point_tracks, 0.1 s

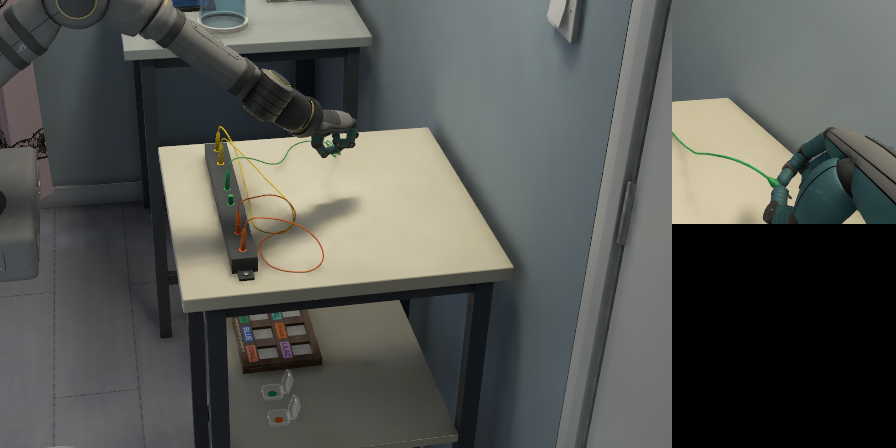R 4 -117 1852, 9 65 76, 91 -35 20, 0, tips 15 31 90, 16 45 92, 5 38 52. Base. Camera 965, 3 -85 -52
0: (330.8, 99.1, 1.761)
1: (331.8, 154.2, 1.850)
2: (342.8, 150.1, 1.854)
3: (0.015, 0.031, 0.090)
4: (0.016, 0.045, 0.092)
5: (0.005, 0.038, 0.052)
base: (0.000, 0.000, 0.000)

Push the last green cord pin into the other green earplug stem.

0: (302.7, 112.5, 1.740)
1: (312.4, 155.0, 1.844)
2: (323.9, 151.2, 1.843)
3: (0.016, 0.044, 0.083)
4: (0.019, 0.031, 0.081)
